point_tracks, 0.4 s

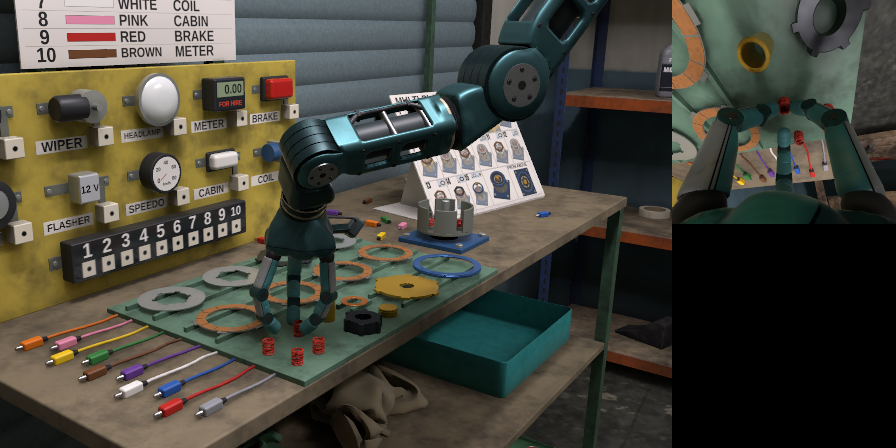R -56 127 986, -8 98 21, 14 22 -97, 26, tips 0 -15 153, 15 9 155, -27 16 152. Base. Camera 414, 1 -97 -26
0: (299.5, 230.8, 0.961)
1: (292.0, 312.4, 1.008)
2: (294.8, 324.2, 0.964)
3: (0.000, -0.015, 0.153)
4: (0.015, 0.009, 0.155)
5: (-0.027, 0.016, 0.152)
base: (0.000, 0.000, 0.000)

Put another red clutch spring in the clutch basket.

0: (299.5, 219.4, 0.957)
1: (292.4, 303.7, 0.997)
2: (294.3, 311.3, 0.967)
3: (0.000, -0.013, 0.152)
4: (0.012, 0.007, 0.154)
5: (-0.027, 0.015, 0.152)
